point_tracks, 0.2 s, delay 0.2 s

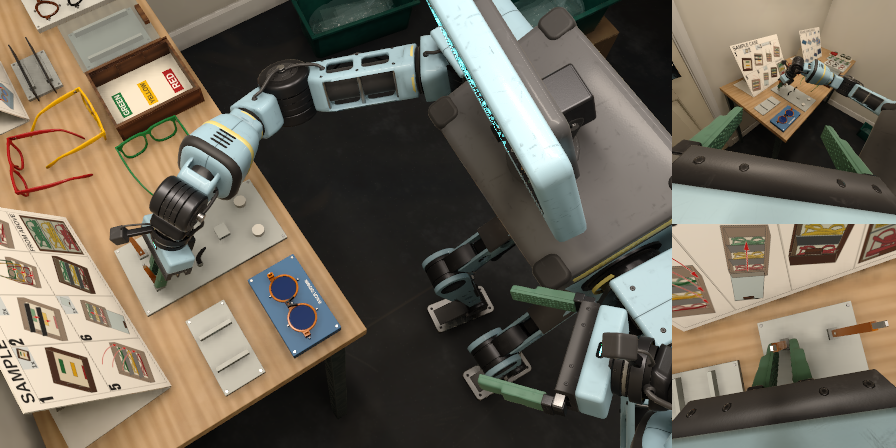R -326 95 1156, -36 61 70, -52 -76 39, 17. L 199 132 737, -82 -13 56, 43 -79 45, 110. Base. Camera 1122, -2 -44 -90
0: (168.5, 235.7, 1.071)
1: (161.2, 282.8, 1.149)
2: (152.9, 266.9, 1.163)
10: (615.5, 362.8, 0.670)
11: (522.3, 290.1, 0.766)
12: (487.8, 386.7, 0.708)
base: (0.000, 0.000, 0.000)

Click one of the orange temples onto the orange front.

0: (167.0, 238.5, 1.075)
1: (159.7, 285.3, 1.152)
2: (151.4, 269.4, 1.167)
10: (615.6, 362.8, 0.670)
11: (522.3, 290.1, 0.766)
12: (487.9, 386.7, 0.708)
